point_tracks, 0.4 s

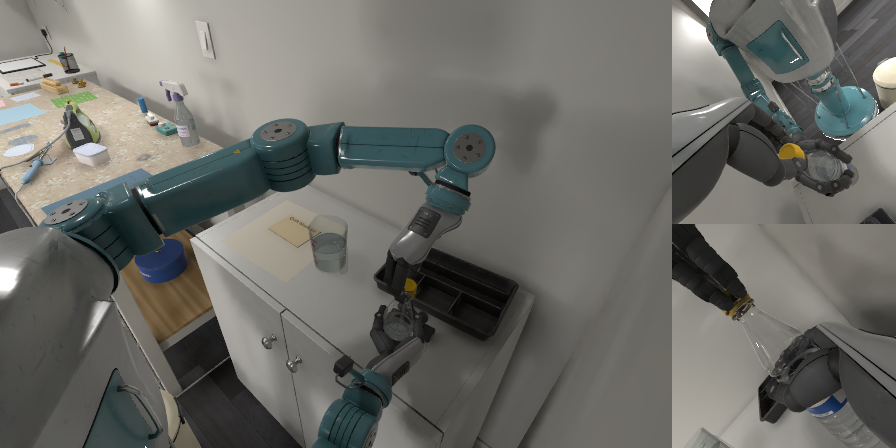R 103 159 688, -9 -60 79, 100 -8 6, 12, tips 17 32 122, 21 64 123, 5 53 122. L 112 96 595, 3 80 59, 68 -45 58, 21, tips 21 -28 124, 20 -65 125, 4 -64 125. Camera 655, -3 -80 -60
0: (407.4, 369.1, 0.593)
1: (382.7, 310.4, 0.687)
2: (399.7, 308.9, 0.689)
3: (0.017, 0.032, 0.122)
4: (0.021, 0.064, 0.123)
5: (0.005, 0.053, 0.122)
10: (412.5, 222.8, 0.524)
11: (412.6, 276.5, 0.607)
12: (397.6, 290.7, 0.583)
13: (0.021, -0.028, 0.124)
14: (0.020, -0.065, 0.125)
15: (0.004, -0.064, 0.125)

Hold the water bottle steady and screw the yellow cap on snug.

0: (406.7, 369.4, 0.593)
1: (384.7, 310.8, 0.688)
2: (395.6, 309.6, 0.689)
3: (0.015, 0.047, 0.117)
4: (0.020, 0.056, 0.121)
5: (0.005, 0.046, 0.118)
10: (412.6, 223.2, 0.523)
11: (410.8, 279.1, 0.602)
12: (401.0, 288.0, 0.588)
13: (0.008, -0.055, 0.113)
14: (0.021, -0.044, 0.118)
15: (0.004, -0.055, 0.121)
